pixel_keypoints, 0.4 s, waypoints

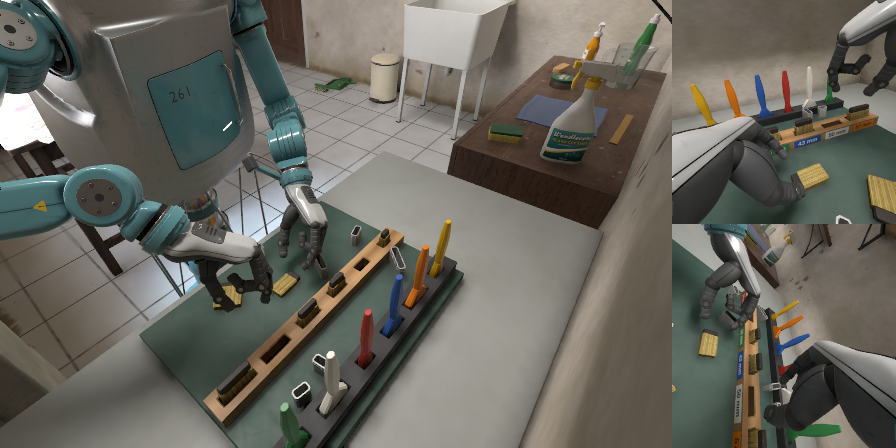R -129 108 509, 16 87 46, 98 -20 4, 22, tips 15 21 124, 15 73 126, 7 43 74. L -78 63 671, -30 93 20, -80 -36 48, 25, tips 15 -19 124, 15 -75 125, 6 -44 75. Base. Camera 562, -3 -74 -67

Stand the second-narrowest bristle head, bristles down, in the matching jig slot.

R385502500395616500426605500t500500500i500499500m500501500 L471488510444566511462584507t500501500i500500500m500500500
